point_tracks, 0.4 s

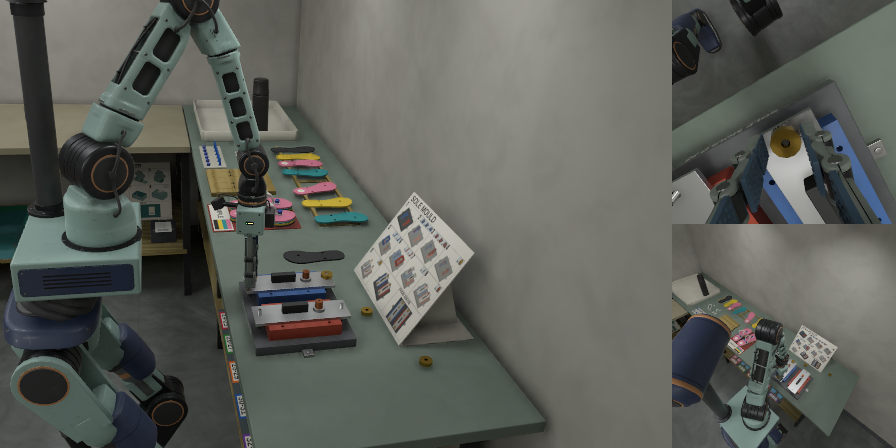R -199 117 1495, -7 91 41, -1 -41 91, 35. Base. Camera 1559, 8 -91 -41
0: (250.8, 226.5, 1.446)
1: (248.8, 278.9, 1.470)
2: (251.3, 267.4, 1.521)
base: (0.000, 0.000, 0.000)

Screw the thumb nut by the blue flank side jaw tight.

0: (250.7, 226.5, 1.446)
1: (258.1, 277.3, 1.479)
2: (242.0, 268.7, 1.511)
